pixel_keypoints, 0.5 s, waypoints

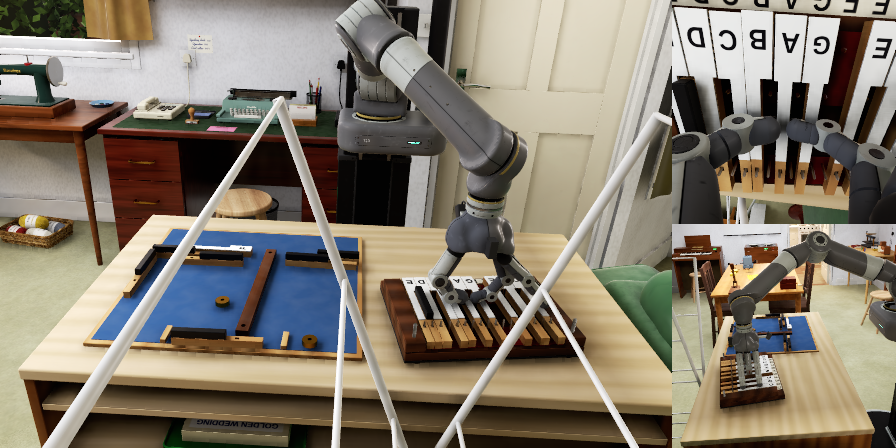R 240 138 978, -4 91 42, 99 -1 11, 4, tips 0 -15 158, 30 126 156, 0 12 160, -30 126 155. Base. Camera 570, 3 -91 -42

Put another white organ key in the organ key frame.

R640524500622613499639612500t500495500i500500500m500504500r500500500 B500500500
